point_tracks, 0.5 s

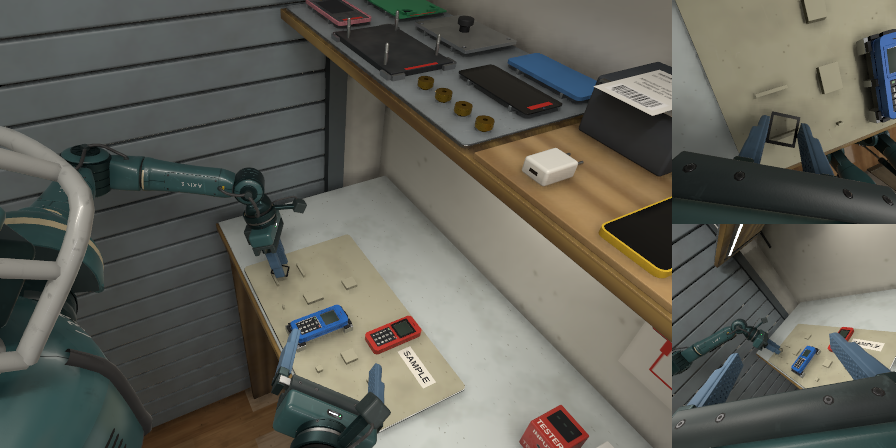R -2 177 643, 10 -49 86, 89 42 14, 110. L -125 93 1093, 25 82 52, -6 55 -83, 36. Base. Camera 832, 2 -76 -65
0: (323.1, 436.0, 0.540)
1: (289.0, 337.7, 0.634)
2: (377.0, 375.4, 0.653)
10: (262.3, 220.8, 1.031)
11: (277.6, 272.5, 1.070)
12: (281.5, 257.0, 1.117)
base: (0.000, 0.000, 0.000)

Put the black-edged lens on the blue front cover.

0: (323.0, 435.9, 0.540)
1: (289.0, 337.7, 0.634)
2: (377.0, 375.3, 0.653)
10: (266.9, 223.1, 0.991)
11: (287.5, 273.7, 1.037)
12: (288.0, 257.8, 1.081)
